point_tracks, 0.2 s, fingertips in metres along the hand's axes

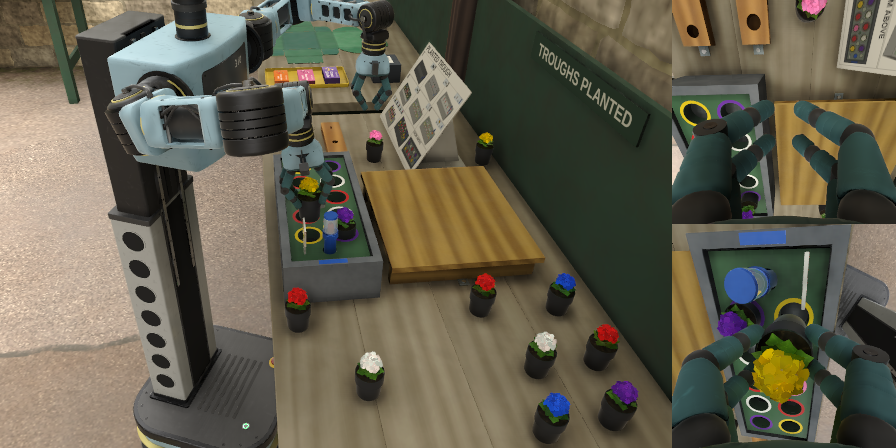R -57 -60 1206, 11 80 59, -99 17 -4, 35, tips 19 -25 131, 19 26 131, -19 27 131, -19 -26 131. L 90 -320 1491, -2 81 58, 100 -4 9, 16, tips 18 16 131, 19 -16 131, -19 -16 131, -19 16 131. Base. Camera 862, 2 -81 -59
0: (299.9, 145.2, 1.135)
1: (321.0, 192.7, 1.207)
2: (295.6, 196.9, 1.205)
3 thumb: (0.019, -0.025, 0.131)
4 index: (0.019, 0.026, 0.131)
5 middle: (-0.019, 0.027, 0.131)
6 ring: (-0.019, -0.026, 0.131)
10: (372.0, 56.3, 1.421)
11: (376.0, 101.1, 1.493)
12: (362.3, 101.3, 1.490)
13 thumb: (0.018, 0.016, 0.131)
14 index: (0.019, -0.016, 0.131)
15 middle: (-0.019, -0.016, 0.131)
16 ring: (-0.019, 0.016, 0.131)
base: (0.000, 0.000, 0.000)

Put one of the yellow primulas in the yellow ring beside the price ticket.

0: (299.3, 161.7, 1.158)
1: (316.7, 207.7, 1.231)
2: (298.6, 210.8, 1.229)
3 thumb: (0.018, -0.017, 0.129)
4 index: (0.019, 0.013, 0.128)
5 middle: (-0.019, 0.013, 0.127)
6 ring: (-0.019, -0.013, 0.127)
10: (371.9, 56.4, 1.421)
11: (375.9, 101.1, 1.493)
12: (362.2, 101.4, 1.490)
14 index: (0.019, -0.016, 0.132)
16 ring: (-0.019, 0.017, 0.131)
